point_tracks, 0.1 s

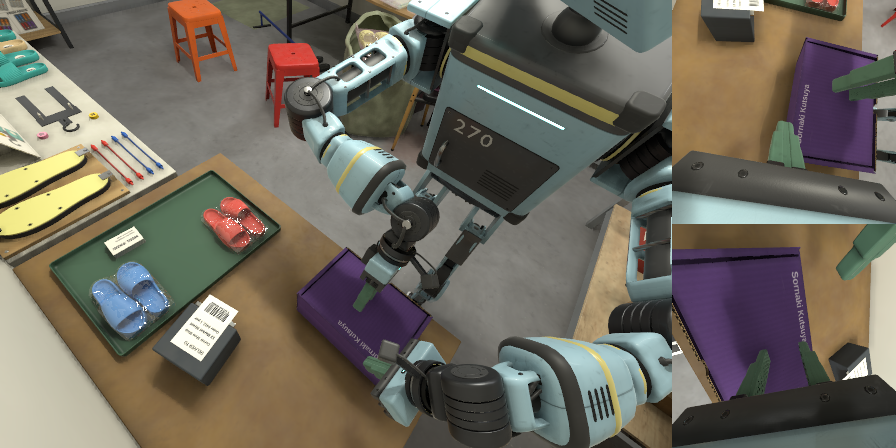R 61 156 634, -38 79 48, -50 26 -83, 41. L 64 251 541, -48 18 86, 67 -55 50, 0. Base. Camera 1498, 12 -57 -81
0: (391.0, 254.9, 0.577)
1: (370.1, 291.1, 0.660)
2: (357.6, 304.6, 0.609)
10: (420.0, 382.1, 0.438)
11: (374.6, 359.6, 0.546)
12: (367.7, 368.4, 0.536)
base: (0.000, 0.000, 0.000)

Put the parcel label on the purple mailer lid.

0: (364.1, 255.8, 0.583)
1: (342.4, 298.7, 0.646)
2: (331.9, 308.9, 0.597)
10: (416.6, 340.8, 0.447)
11: (380.5, 336.6, 0.557)
12: (373.7, 344.9, 0.547)
